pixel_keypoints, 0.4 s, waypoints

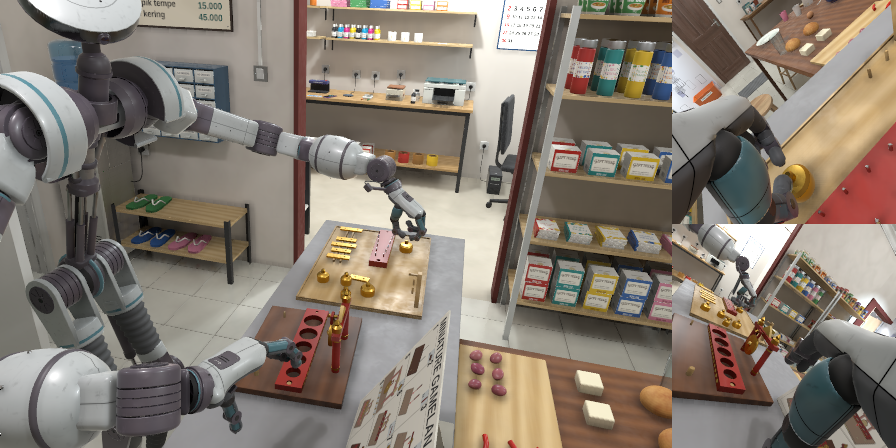R -130 292 866, 30 66 69, 60 -69 41, 119, tips 21 -14 152, 30 130 154, 6 130 154. L 241 50 1642, 1 92 39, -85 -20 48, 4, tips 24 -41 134, 27 -75 135, 8 -54 93. Base. Camera 1620, 4 -91 -41

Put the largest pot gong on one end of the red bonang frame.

R396696500t500500500i500500500m500500500 L571480504565528506575531503t500501500i500500500m501500500 B500500500
